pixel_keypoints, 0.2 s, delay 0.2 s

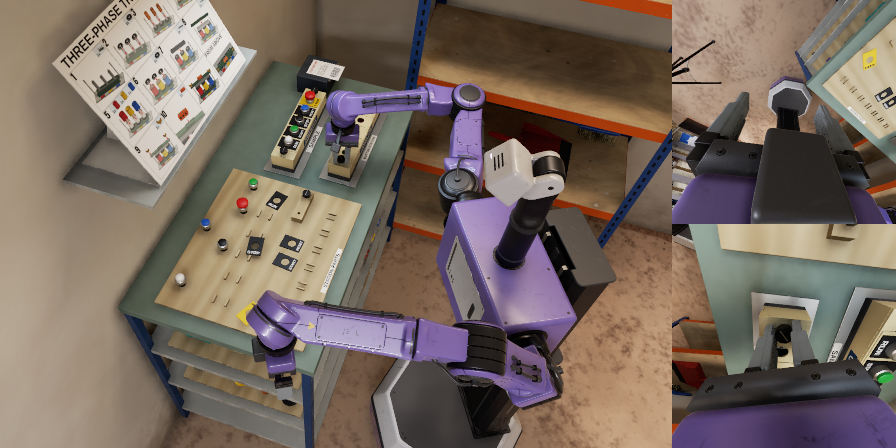R 16 -198 1768, -3 59 80, -100 -5 0, 23. L -104 276 1129, -3 59 81, -18 -80 58, 94. Base. Camera 1397, 3 -59 -81

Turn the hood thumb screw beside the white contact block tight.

R506357500513398503495403497 L442673500 B500500500
